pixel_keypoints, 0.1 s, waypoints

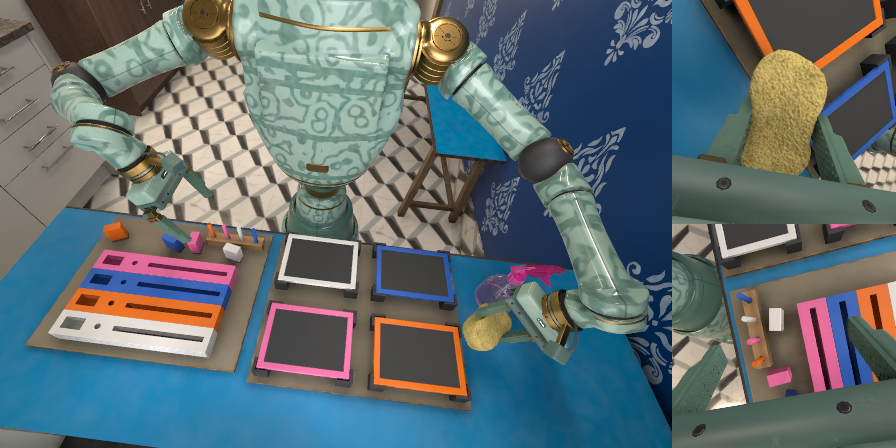R -291 -22 634, 36 60 72, -10 79 -61, 110. L 318 206 627, -50 42 76, -57 -82 8, 51. Base. Camera 724, 7 -61 -79

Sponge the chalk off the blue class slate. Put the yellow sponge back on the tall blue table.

R314421500370449500347521501 L732664525667690495695715501 B500500500
